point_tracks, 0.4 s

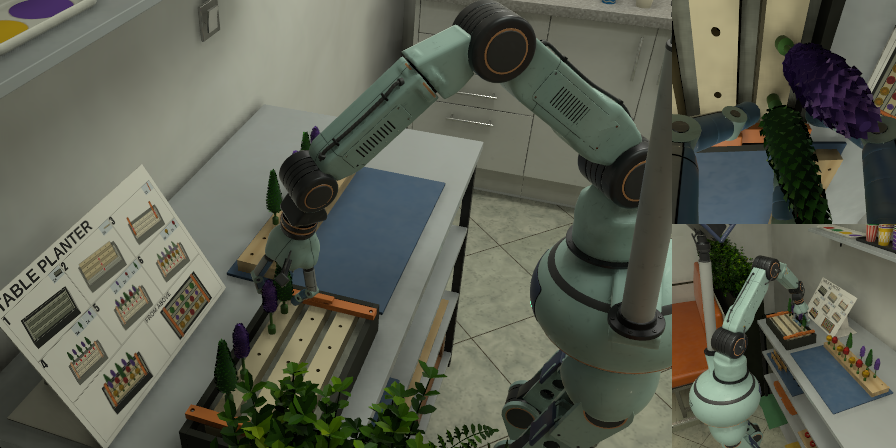R -93 115 1309, -20 72 66, -75 -55 37, 42, tips 0 -30 146, 24 14 147, -25 14 147. Base. Camera 981, 0 -81 -59
0: (293.6, 239.9, 1.229)
1: (295.1, 297.6, 1.298)
2: (270.1, 277.4, 1.320)
3: (0.000, -0.030, 0.146)
4: (0.024, 0.014, 0.147)
5: (-0.025, 0.014, 0.147)
base: (0.000, 0.000, 0.000)

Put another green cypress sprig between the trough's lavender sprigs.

0: (293.2, 230.7, 1.218)
1: (295.2, 289.7, 1.286)
2: (269.1, 268.8, 1.310)
4: (0.025, 0.015, 0.146)
5: (-0.026, 0.015, 0.147)
